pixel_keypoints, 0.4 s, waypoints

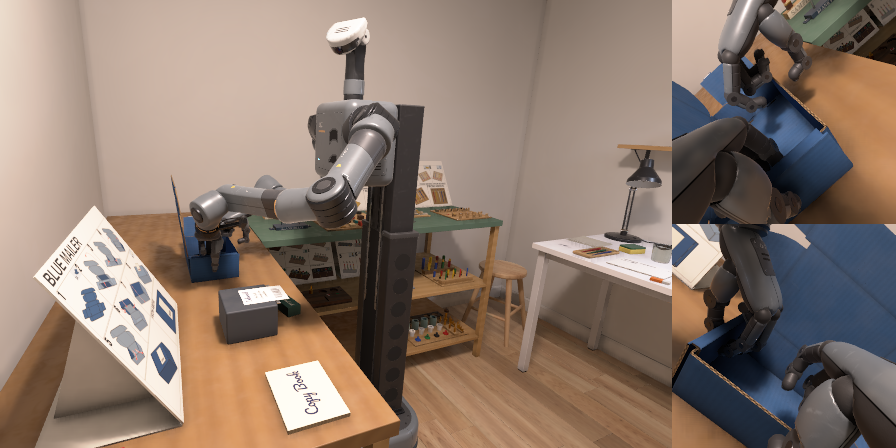R -344 63 1213, -19 97 18, -87 -8 -49, 28, tips 17 16 108, 27 77 109, 6 44 75, -13 40 66. L -357 121 1098, -6 97 25, 35 25 -90, 7, tips 18 -36 123, 25 -60 124, 6 -59 122, -14 -43 55. Base. Camera 452, 4 -97 -25

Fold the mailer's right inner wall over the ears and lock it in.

R396483506397536503385536506t500500500i500500500m500500500r500500500 L376506500379566504378564497t502476489i499510496m500506497r500500501 B500500500
